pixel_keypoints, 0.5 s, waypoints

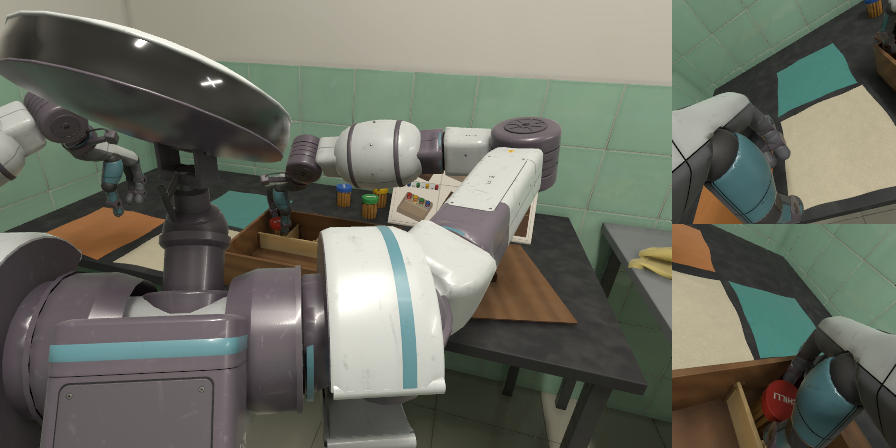R -153 -9 1111, -7 85 52, -45 -49 75, 34, tips 21 20 153, 22 94 155, 9 56 78. L -483 -50 949, -3 90 43, -11 43 -90, 48, tips 21 -24 153, 30 -92 154, 6 -92 154. Base. Camera 1334, 3 -90 -43

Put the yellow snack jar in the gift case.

R443433500448502497439485503t500498500i500503500m500499509 L281391500282476497301457503t500500500i500500500m500500500
